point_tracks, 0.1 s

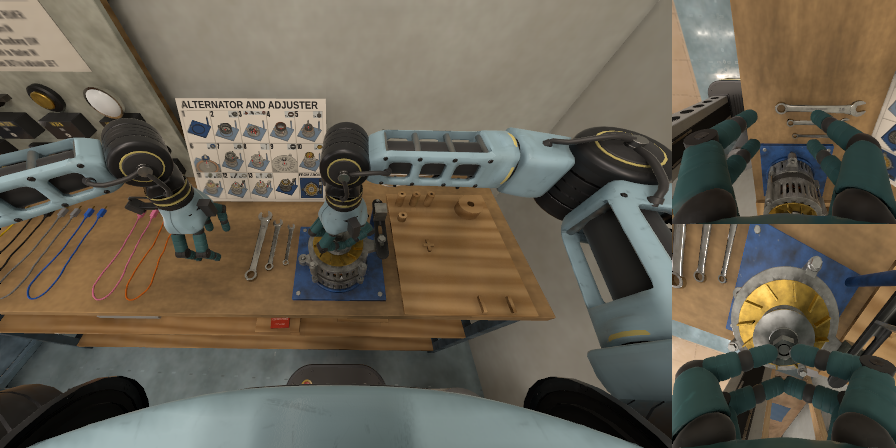R 13 38 495, 0 59 81, 92 -32 23, 10, tips 19 -13 107, 19 13 107, -19 6 108, -19 -6 108. L -258 34 485, 0 58 82, 1 -82 58, 55, tips 19 35 132, 19 -36 131, -19 -35 131, -19 35 131. Base. Head 0 54. Camera 579, 0 -58 -81
0: (342.5, 203.7, 0.398)
1: (334.5, 243.1, 0.492)
2: (347.4, 238.4, 0.499)
3: (0.019, -0.013, 0.107)
4: (0.019, 0.013, 0.107)
5: (-0.019, 0.006, 0.108)
6: (-0.019, -0.006, 0.108)
10: (179.5, 202.0, 0.387)
11: (216.4, 224.6, 0.507)
12: (205.1, 255.5, 0.464)
13: (0.019, 0.035, 0.132)
14: (0.019, -0.036, 0.131)
15: (-0.019, -0.035, 0.131)
16: (-0.019, 0.035, 0.131)
base: (0.000, 0.000, 0.000)
head: (0.001, 0.950)

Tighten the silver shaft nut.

0: (335.5, 205.3, 0.400)
1: (328.3, 240.8, 0.498)
2: (341.4, 243.7, 0.494)
3: (0.019, -0.013, 0.108)
4: (0.019, 0.012, 0.107)
5: (-0.019, 0.003, 0.106)
6: (-0.019, -0.004, 0.106)
10: (179.6, 201.9, 0.387)
11: (216.3, 224.7, 0.507)
12: (205.2, 255.4, 0.464)
13: (0.019, 0.036, 0.131)
14: (0.019, -0.035, 0.131)
16: (-0.019, 0.034, 0.131)
head: (0.000, 0.950)
